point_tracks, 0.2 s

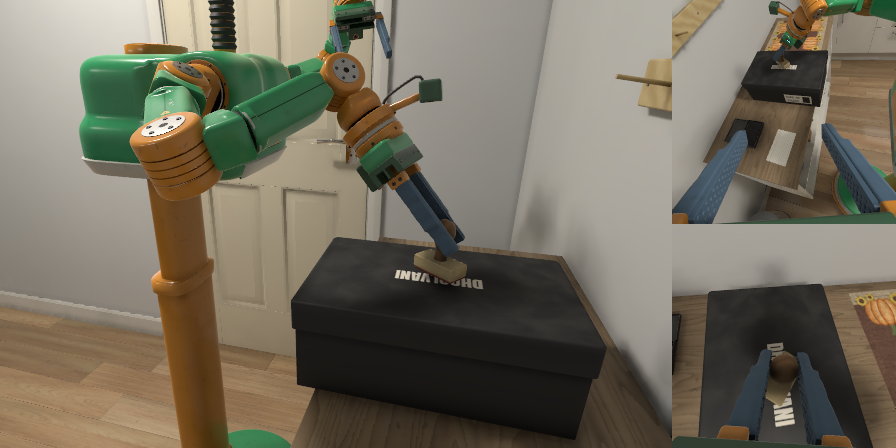R 135 18 491, 58 81 -1, -45 31 -84, 26. L 56 -332 811, 16 86 -48, -99 17 -3, 80. Camera 1264, 1 -94 -35
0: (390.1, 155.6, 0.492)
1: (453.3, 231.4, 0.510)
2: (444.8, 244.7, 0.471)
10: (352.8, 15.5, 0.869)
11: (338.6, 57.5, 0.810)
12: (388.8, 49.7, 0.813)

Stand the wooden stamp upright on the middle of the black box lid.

0: (389.5, 160.1, 0.494)
1: (450.3, 239.0, 0.501)
2: (446.6, 244.9, 0.484)
10: (352.9, 15.6, 0.869)
11: (338.8, 57.6, 0.810)
12: (389.0, 49.7, 0.813)
